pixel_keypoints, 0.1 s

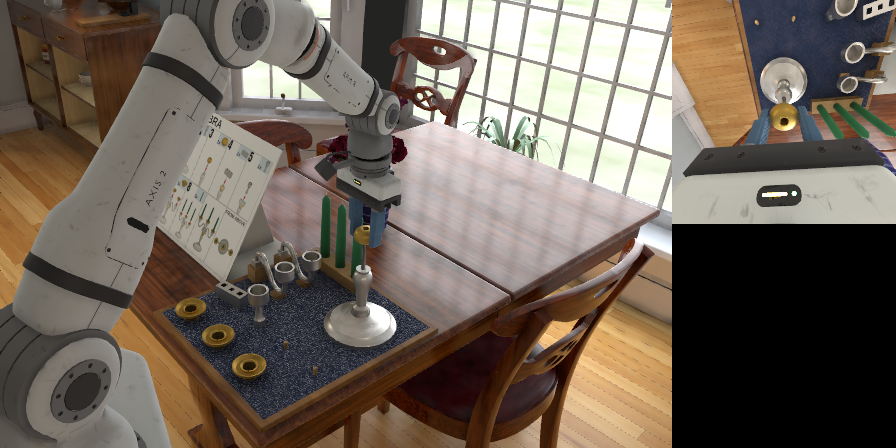R 51 17 1134, -3 87 50, -64 -40 66, 40. Base. Camera 787, 3 -87 -49

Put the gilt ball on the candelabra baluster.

R532422502538525505519508499
